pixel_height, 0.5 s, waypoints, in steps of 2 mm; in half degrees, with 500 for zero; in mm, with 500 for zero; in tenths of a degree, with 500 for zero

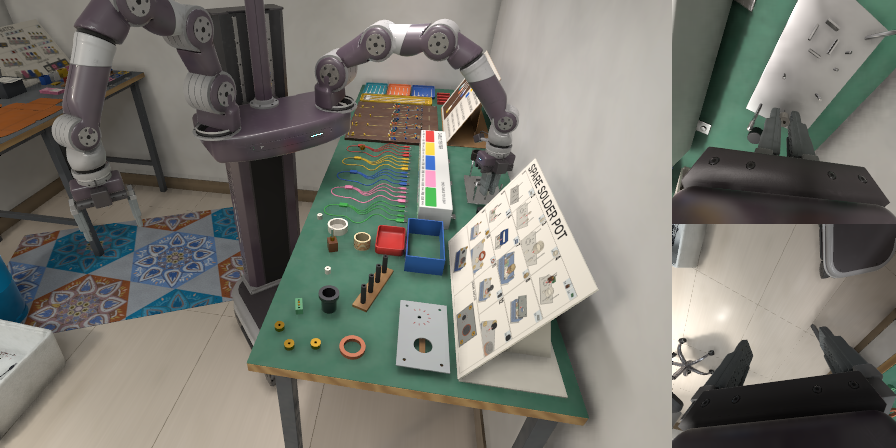R -498 542 742, 0 100 0, 86 0 51, 94. L 460 638 1066, -1 100 0, 99 1 17, 14. Base. Camera 1482, 0 58 81, 100 0 0

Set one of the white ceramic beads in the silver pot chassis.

R113226470500500500500 L485194413500500500497 B500500500
